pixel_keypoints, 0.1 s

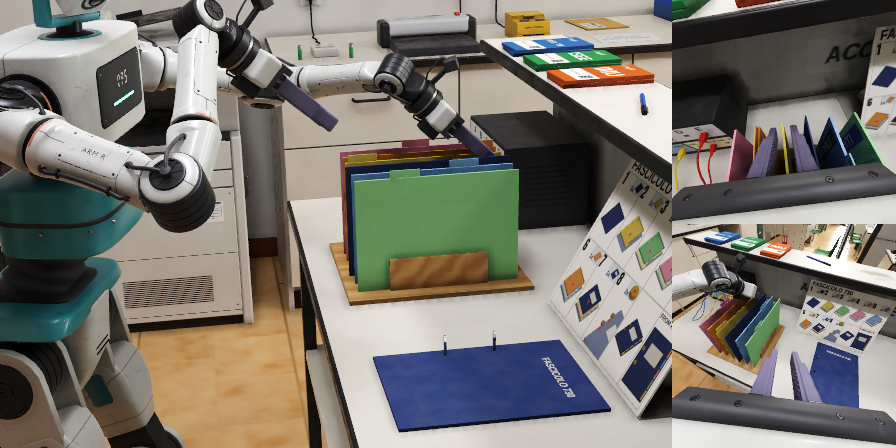R -19 -166 1742, 70 50 51, 40 32 -86, 24. L 298 -119 2092, 74 60 30, 12 32 -94, 24. Base. Camera 786, -4 -94 -33

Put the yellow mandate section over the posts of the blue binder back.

R432277500 L611346500657408505654403495 B500500500
